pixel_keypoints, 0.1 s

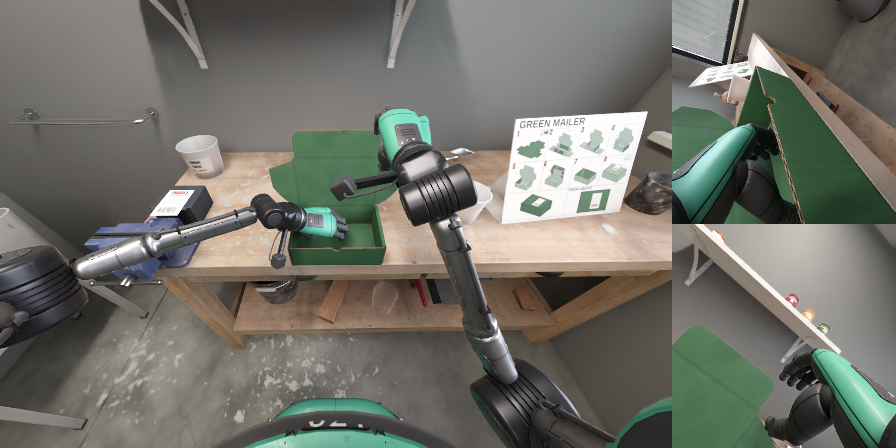R 89 -150 436, 0 -8 100, -7 -99 -8, 50, tips 15 14 124, 21 79 126, 4 79 126, -12 80 122, -28 82 109. L -32 35 643, 2 26 96, -100 4 1, 77, tips 15 -1 124, 21 -93 125, 4 -92 125, -13 -92 122, -28 -94 107. Base. Head 0 43. Camera 502, 0 -70 -71

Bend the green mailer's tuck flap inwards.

R555344499542402499542351497t500500500i500500500m500499500r500500500l500500500 L485508524473525518501524520t508495500i505505501m500501500r500500500l500500501
